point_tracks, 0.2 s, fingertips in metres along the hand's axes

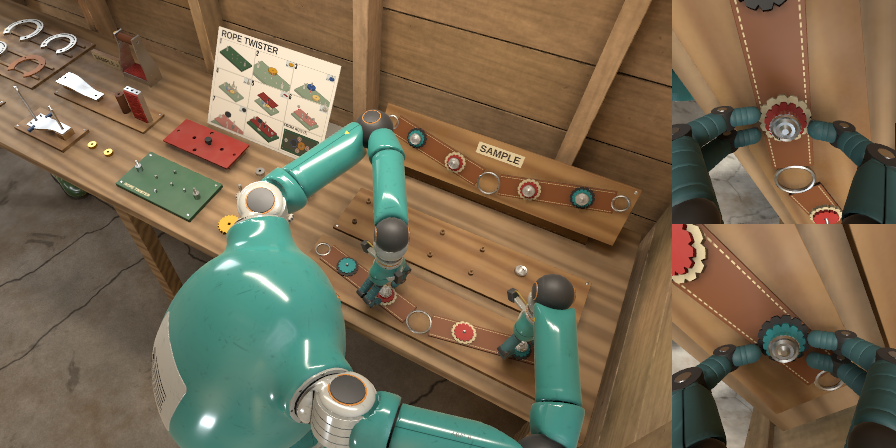R 408 271 1123, 3 61 79, 88 -40 28, 42, tips 0 -30 130, 12 29 131, -12 29 130. L 116 165 1215, 1 61 79, 81 -47 35, 43, tips 0 31 129, 12 -29 131, -12 -29 131. Base. Camera 1949, -3 -61 -80
0: (534.6, 320.5, 1.028)
1: (508.2, 351.8, 1.114)
2: (530.0, 338.8, 1.131)
3 thumb: (0.000, -0.030, 0.130)
4 index: (0.012, 0.029, 0.131)
5 middle: (-0.012, 0.029, 0.130)
10: (386.8, 264.6, 1.120)
11: (393.3, 285.2, 1.226)
12: (373.0, 298.8, 1.204)
13 thumb: (0.000, 0.031, 0.129)
14 index: (0.012, -0.029, 0.131)
15 middle: (-0.012, -0.029, 0.131)
base: (0.000, 0.000, 0.000)

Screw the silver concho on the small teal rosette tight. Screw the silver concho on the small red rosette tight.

0: (535.1, 320.4, 1.028)
1: (515.6, 352.7, 1.113)
2: (522.6, 337.1, 1.134)
3 thumb: (0.000, -0.017, 0.129)
4 index: (0.012, 0.017, 0.130)
5 middle: (-0.012, 0.017, 0.130)
10: (387.0, 264.6, 1.120)
11: (386.7, 284.7, 1.227)
12: (379.7, 299.3, 1.203)
13 thumb: (0.000, 0.018, 0.129)
14 index: (0.012, -0.017, 0.131)
15 middle: (-0.012, -0.017, 0.130)
